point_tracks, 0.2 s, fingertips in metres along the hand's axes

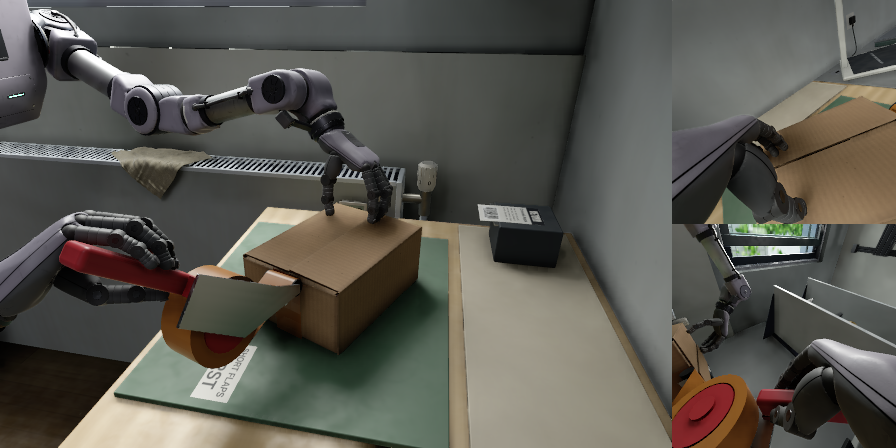R -176 49 464, 92 30 27, 29 -96 6, 16, tips 13 27 124, 21 57 124, 5 58 125, -12 60 121, -31 59 109. L 24 -22 783, -5 97 22, -88 -15 45, 67, tips 16 -9 125, 25 -91 126, 5 -92 125, -15 -92 121, -37 -92 108. Base. Camera 1182, 0 -90 -44
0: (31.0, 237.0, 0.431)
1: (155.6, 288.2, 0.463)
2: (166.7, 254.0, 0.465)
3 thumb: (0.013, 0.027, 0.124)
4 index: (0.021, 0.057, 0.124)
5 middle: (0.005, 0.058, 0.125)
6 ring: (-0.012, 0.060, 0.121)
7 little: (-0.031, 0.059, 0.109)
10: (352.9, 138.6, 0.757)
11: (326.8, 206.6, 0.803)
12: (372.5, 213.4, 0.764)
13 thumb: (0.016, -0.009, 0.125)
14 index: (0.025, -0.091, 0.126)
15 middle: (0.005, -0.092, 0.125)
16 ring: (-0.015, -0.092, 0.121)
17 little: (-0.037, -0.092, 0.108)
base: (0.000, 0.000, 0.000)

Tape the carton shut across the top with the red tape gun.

0: (45.8, 190.4, 0.433)
1: (167.3, 245.6, 0.465)
2: (175.3, 226.2, 0.468)
3 thumb: (0.022, 0.068, 0.105)
4 index: (0.020, 0.042, 0.117)
5 middle: (0.005, 0.047, 0.119)
6 ring: (-0.012, 0.055, 0.119)
7 little: (-0.029, 0.056, 0.108)
10: (350.4, 145.9, 0.764)
11: (322.5, 212.6, 0.811)
12: (371.4, 220.4, 0.769)
13 thumb: (0.015, -0.002, 0.124)
14 index: (0.024, -0.091, 0.126)
15 middle: (0.005, -0.092, 0.126)
16 ring: (-0.015, -0.091, 0.122)
